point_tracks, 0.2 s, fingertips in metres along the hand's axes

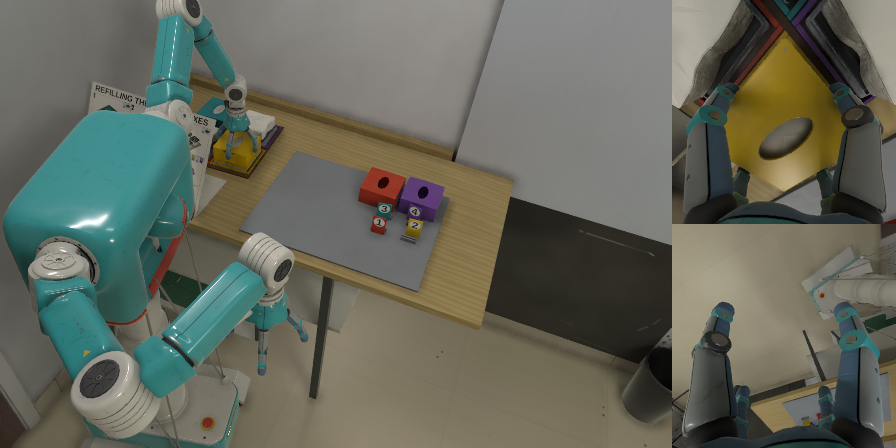R -132 208 1038, -10 71 70, 0 -70 71, 126, tips 0 -73 124, 73 0 123, 0 73 123, -72 0 123. L -328 -265 1848, -9 70 70, 31 -65 69, 122, tips 0 67 124, 66 0 124, 0 -68 124, -61 0 123. Base. Camera 2023, 9 -71 -70
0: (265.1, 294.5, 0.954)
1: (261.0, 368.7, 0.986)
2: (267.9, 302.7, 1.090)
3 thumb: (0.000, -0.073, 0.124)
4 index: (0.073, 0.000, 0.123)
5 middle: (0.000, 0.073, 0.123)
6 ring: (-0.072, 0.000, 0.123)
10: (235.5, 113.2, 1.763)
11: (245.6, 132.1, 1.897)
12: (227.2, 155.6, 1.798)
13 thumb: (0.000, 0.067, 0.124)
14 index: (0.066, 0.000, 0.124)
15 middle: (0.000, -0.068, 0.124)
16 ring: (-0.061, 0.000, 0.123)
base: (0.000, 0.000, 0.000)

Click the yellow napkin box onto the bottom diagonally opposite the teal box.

0: (264.8, 294.7, 0.954)
1: (260.7, 368.8, 0.986)
2: (267.7, 302.9, 1.089)
3 thumb: (0.000, -0.072, 0.124)
4 index: (0.072, 0.000, 0.123)
5 middle: (0.000, 0.072, 0.124)
10: (235.5, 113.1, 1.762)
11: (244.7, 133.1, 1.891)
12: (228.3, 154.3, 1.802)
13 thumb: (-0.001, 0.049, 0.127)
14 index: (0.039, -0.001, 0.127)
15 middle: (0.000, -0.040, 0.128)
16 ring: (-0.033, 0.000, 0.124)
